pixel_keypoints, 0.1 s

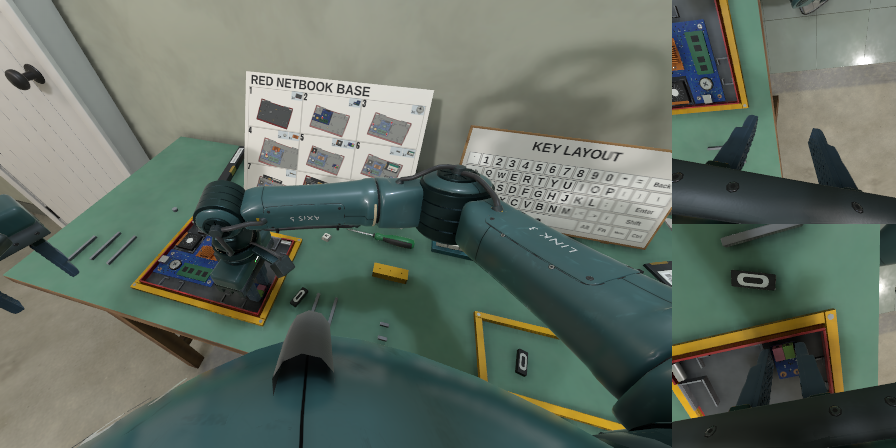R -149 121 507, 1 67 74, -27 71 -65, 26. L -412 85 368, -1 67 75, -56 61 -56, 57. Base. Head -5 48. Camera 1301, 0 -67 -74

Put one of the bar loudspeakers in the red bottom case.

R401520447 L130505504 B500500500
